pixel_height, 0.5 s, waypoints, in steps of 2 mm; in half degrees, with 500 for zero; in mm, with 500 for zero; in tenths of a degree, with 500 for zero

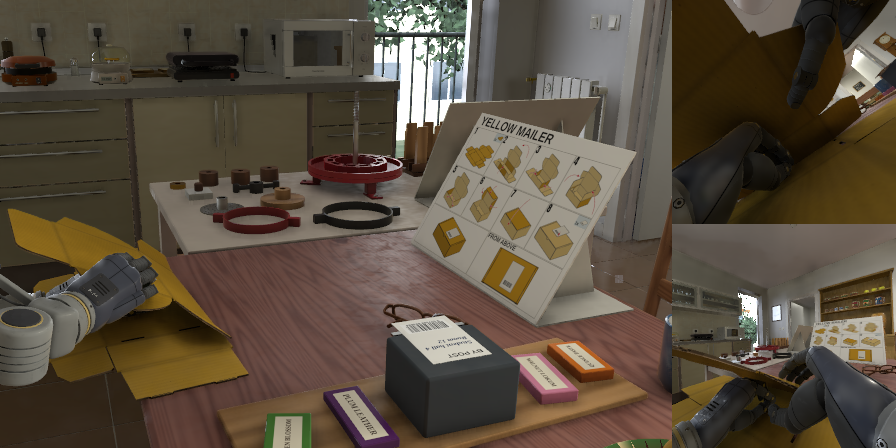R -311 388 933, -16 51 85, 66 -59 47, 41, tips 16 20 124, 21 75 125, 5 77 125, -12 80 122, -27 76 109. L -298 456 1024, 79 48 38, -43 88 -21, 0, tips 15 -48 122, 22 -54 127, 4 -50 125, -12 -51 121, -28 -53 109. Base. Camera 1219, 0 30 96, 100 -1 0

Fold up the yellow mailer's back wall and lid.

R128268429484502527505t500498500i500503500m500502500r500502500l499501500 L142309379499500501500t501501500i500507498m500501499r500500500l500500500 B500500500
